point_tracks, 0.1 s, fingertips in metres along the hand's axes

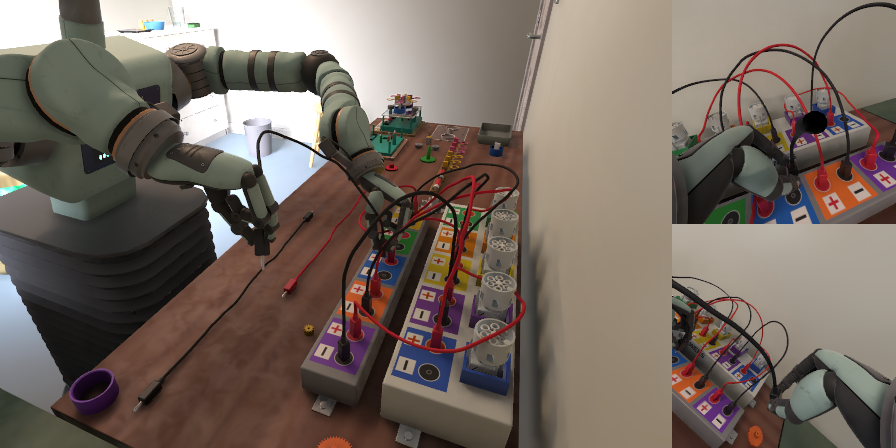R -78 10 401, 33 79 51, 89 -8 -45, 2, tips 12 29 104, 13 49 105, 6 37 53. L 74 31 605, -17 98 -7, -95 -15 28, 2, tips 12 -28 104, 14 -48 106, 6 -38 53. Base. Camera 437, -1 -86 -51
0: (198.8, 124.5, 0.340)
1: (250.2, 233.7, 0.406)
2: (267.5, 232.2, 0.396)
3 thumb: (0.012, 0.029, 0.104)
4 index: (0.013, 0.049, 0.105)
5 middle: (0.006, 0.037, 0.053)
10: (395.9, 167.3, 0.613)
11: (376.3, 242.2, 0.608)
12: (390.5, 244.5, 0.602)
13 thumb: (0.012, -0.028, 0.104)
14 index: (0.014, -0.048, 0.106)
15 middle: (0.006, -0.038, 0.053)
base: (0.000, 0.000, 0.000)

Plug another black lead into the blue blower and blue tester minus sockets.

0: (209.2, 175.3, 0.339)
1: (270.7, 263.9, 0.415)
2: (285.9, 263.3, 0.405)
3 thumb: (0.014, 0.043, 0.099)
4 index: (0.016, 0.035, 0.100)
5 middle: (0.006, 0.038, 0.053)
10: (397.0, 173.5, 0.617)
11: (378.0, 248.1, 0.612)
12: (391.0, 250.3, 0.606)
13 thumb: (0.014, -0.038, 0.101)
14 index: (0.015, -0.038, 0.102)
